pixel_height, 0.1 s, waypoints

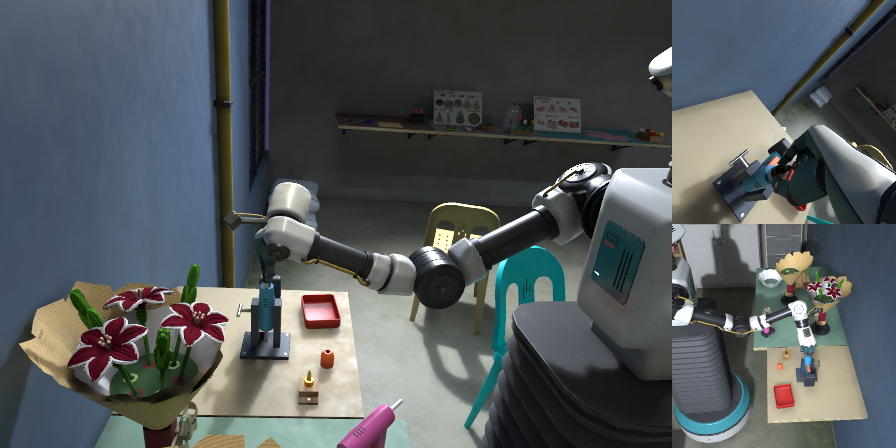R -115 501 869, 0 100 -1, -36 1 93, 6, tips 15 32 124, 15 62 126, 7 43 74, -10 40 66, -22 39 60. Base. Camera 697, 3 39 92, 100 -7 0

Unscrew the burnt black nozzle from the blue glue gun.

R266273196500416500494t502516494i503482493m500500496r500500496l501501496 B500500500
